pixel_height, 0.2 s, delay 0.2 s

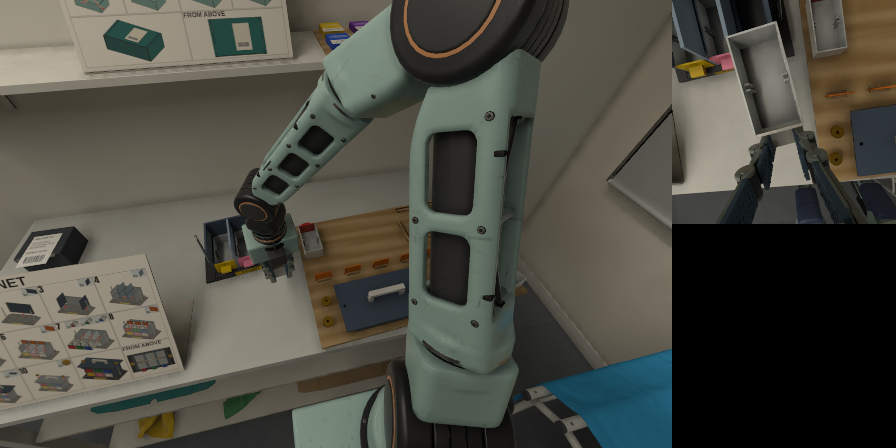R -133 583 384, -5 99 14, 93 0 37, 26. Base. Head -12 47. Camera 740, 0 73 68, 100 0 0

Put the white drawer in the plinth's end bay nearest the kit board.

R281286078500493501474 B500500500
